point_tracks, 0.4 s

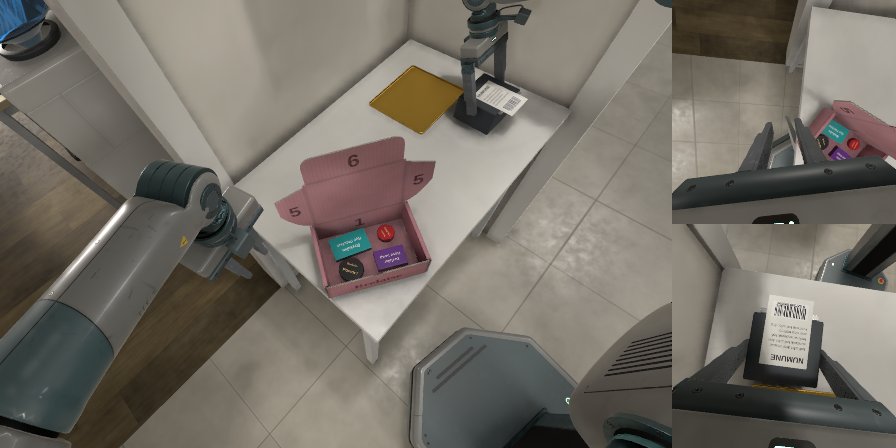R 402 -342 903, 33 64 69, -69 67 -28, 120. L -153 67 616, 8 38 92, 49 -82 30, 40. Base. Camera 1539, -10 -47 -88
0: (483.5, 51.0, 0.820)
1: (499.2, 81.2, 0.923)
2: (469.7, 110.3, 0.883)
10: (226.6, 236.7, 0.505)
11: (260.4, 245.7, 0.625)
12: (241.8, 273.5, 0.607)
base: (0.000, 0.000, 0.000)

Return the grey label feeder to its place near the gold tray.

0: (483.2, 50.1, 0.824)
1: (498.5, 81.3, 0.924)
2: (470.7, 108.1, 0.889)
10: (226.2, 237.6, 0.505)
11: (260.2, 246.3, 0.624)
12: (241.6, 274.2, 0.606)
